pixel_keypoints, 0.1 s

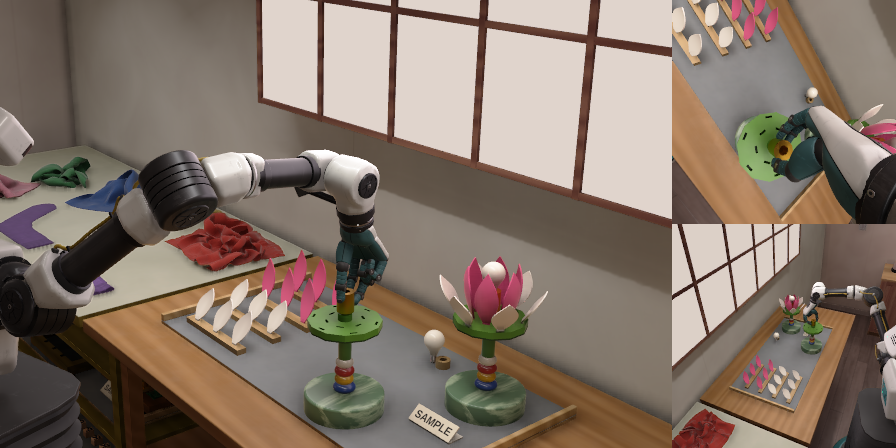R 18 127 1704, -21 98 -3, 42 11 90, 28, tips 14 25 124, 24 68 125, 6 69 125, -10 41 57, -22 41 52. Base. Camera 915, 1 -94 -33

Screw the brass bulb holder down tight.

R532511492502604506516608493t503521494i499492498m500489496r500501499l500500499 B500500500
